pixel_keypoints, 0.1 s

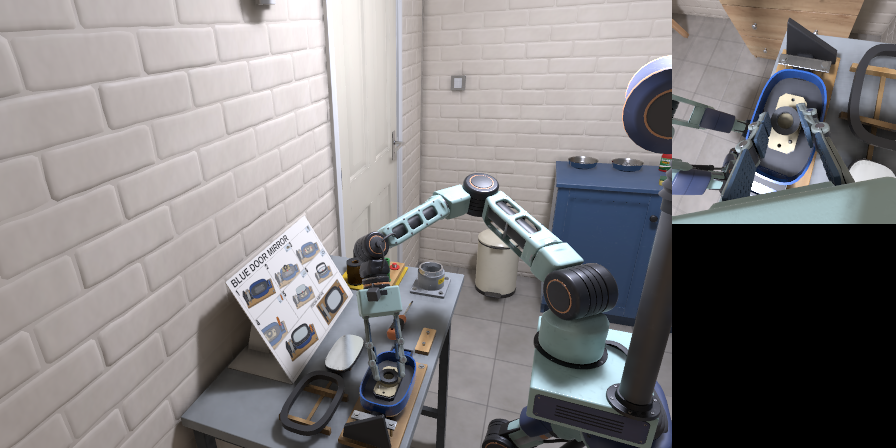R 118 328 1041, 12 97 -21, -99 10 -8, 43. Base. Camera 1601, -6 -92 -40

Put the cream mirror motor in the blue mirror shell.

R544635500567712501534718500
